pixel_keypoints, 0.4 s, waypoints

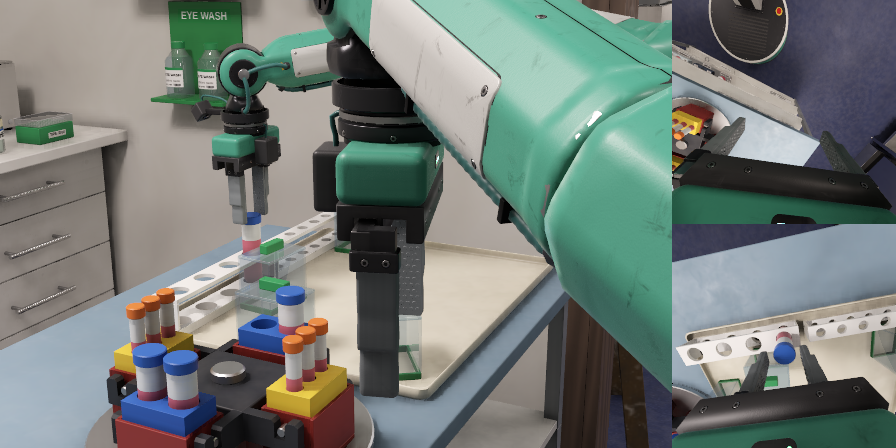R -127 -19 1383, 3 96 29, 48 -26 84, 46. L 36 65 561, 2 96 28, -20 28 -94, 110. Base. Camera 1354, -2 -96 -28

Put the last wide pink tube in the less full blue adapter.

R410371502 L557366500 B500500500
